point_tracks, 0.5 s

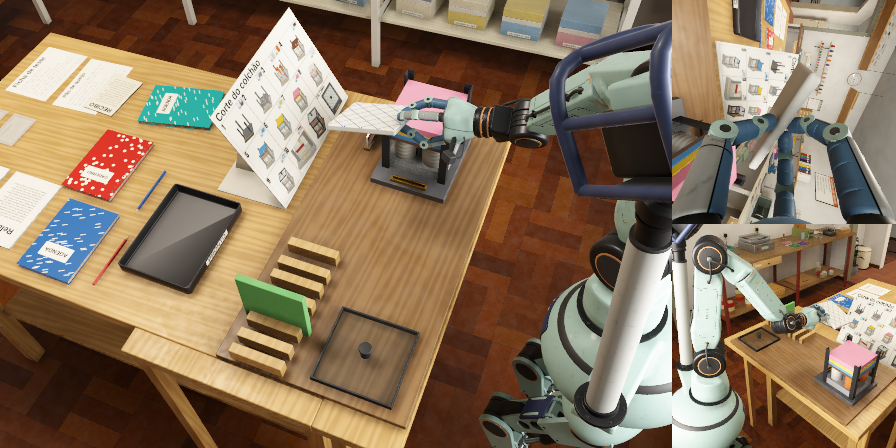R 140 -214 1328, -90 -11 43, -11 -88 -46, 12, tips 0 -18 146, 9 7 144, -9 7 144. Base. Camera 1257, -6 -59 -80
0: (461.5, 120.5, 1.276)
1: (404.3, 125.3, 1.335)
2: (403.3, 110.5, 1.321)
3: (0.000, -0.018, 0.146)
4: (0.009, 0.007, 0.144)
5: (-0.009, 0.007, 0.144)
base: (0.000, 0.000, 0.000)

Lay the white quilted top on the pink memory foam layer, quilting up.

0: (500.0, 93.9, 1.322)
1: (444.6, 93.0, 1.385)
2: (443.7, 84.6, 1.371)
3: (0.000, -0.013, 0.143)
4: (0.007, 0.004, 0.142)
5: (-0.007, 0.004, 0.142)
